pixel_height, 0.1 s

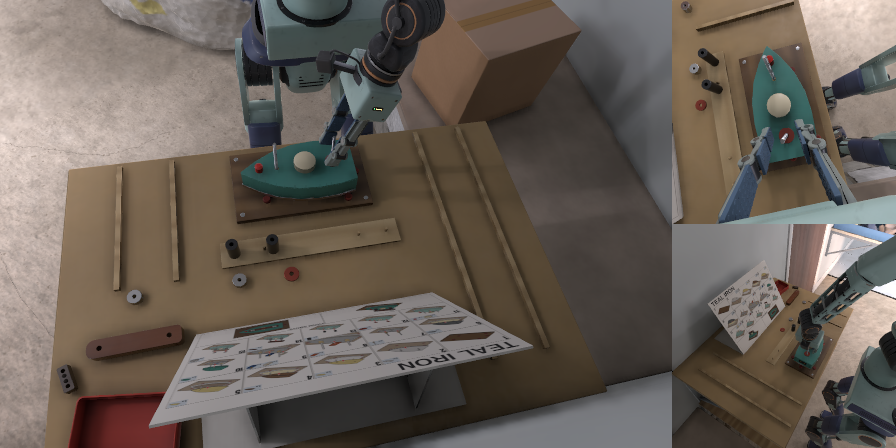R 40 640 490, -33 94 -7, -23 -1 97, 38. Base. Camera 747, 7 89 46, 100 -7 0

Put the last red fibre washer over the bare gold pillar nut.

R318142136509476495500 B500500500
